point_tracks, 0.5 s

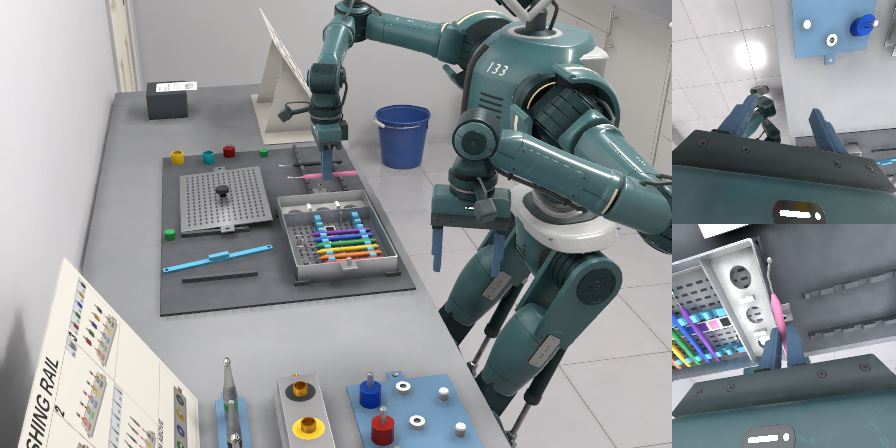R -20 -110 1731, 1 89 46, -17 -46 87, 9. L 196 61 1213, 1 89 46, -98 -7 16, 75. Base. Camera 785, -1 -89 -46
0: (324.7, 119.0, 1.676)
1: (326.6, 174.5, 1.719)
2: (324.4, 169.2, 1.744)
10: (470.8, 191.2, 1.157)
11: (433.5, 261.0, 1.220)
12: (497.4, 266.1, 1.205)
base: (0.000, 0.000, 0.000)

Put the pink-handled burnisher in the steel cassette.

0: (331.3, 141.9, 1.580)
1: (333.0, 199.9, 1.625)
2: (330.8, 194.4, 1.647)
10: (470.8, 191.1, 1.158)
11: (433.5, 260.8, 1.220)
12: (497.4, 265.9, 1.205)
